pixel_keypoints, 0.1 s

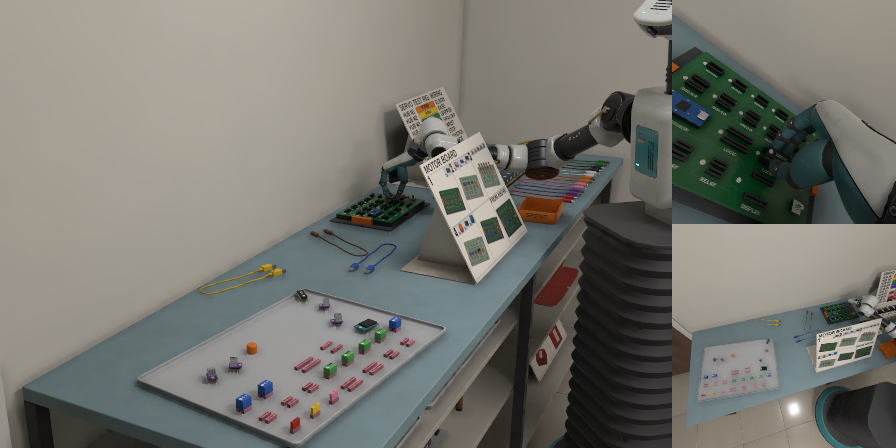R 168 -87 2398, -5 95 31, -88 -19 44, 11, tips 15 33 125, 24 58 126, 6 59 125, -10 42 57, -21 41 52. Base. Camera 722, 0 -95 -31

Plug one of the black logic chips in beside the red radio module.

R558396500559457501553454499t501508498i499496499m500497499r500499500l500500500 B500500500
